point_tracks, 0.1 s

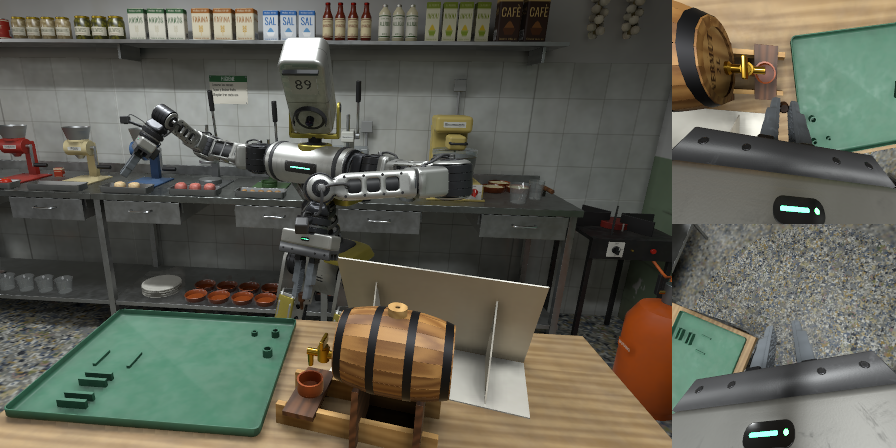R -644 -159 1299, -56 83 -5, -46 -27 84, 23. L -68 136 849, -16 99 0, -90 -15 41, 13. Base. Camera 1403, 2 -96 -29
0: (147.3, 139.1, 1.305)
1: (124.7, 172.3, 1.281)
2: (124.0, 169.9, 1.317)
10: (310.9, 231.7, 0.848)
11: (294.1, 289.2, 0.855)
12: (308.3, 292.8, 0.842)
base: (0.000, 0.000, 0.000)

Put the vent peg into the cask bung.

0: (147.3, 139.1, 1.305)
1: (124.6, 172.3, 1.281)
2: (124.0, 170.0, 1.318)
10: (329.9, 223.7, 0.817)
11: (315.0, 284.1, 0.822)
12: (324.3, 286.3, 0.814)
